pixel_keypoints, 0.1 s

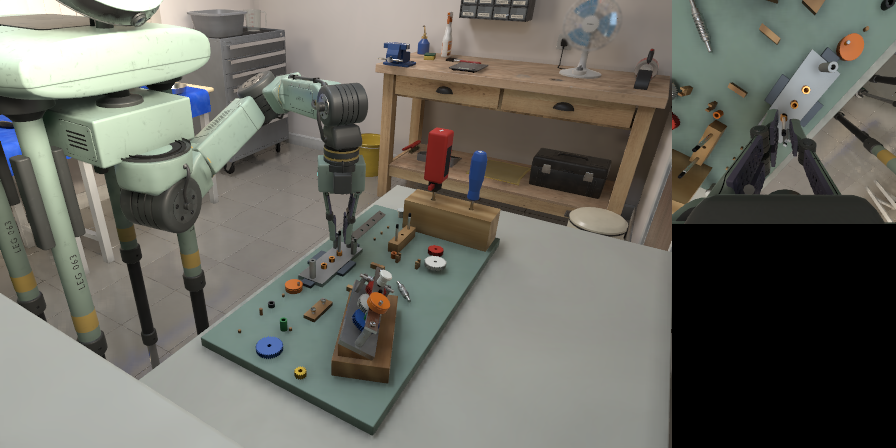R 8 13 930, -1 88 48, -100 2 -6, 14. Base. Camera 1384, 1 -88 -47

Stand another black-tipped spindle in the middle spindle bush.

R507402487516489488495490487
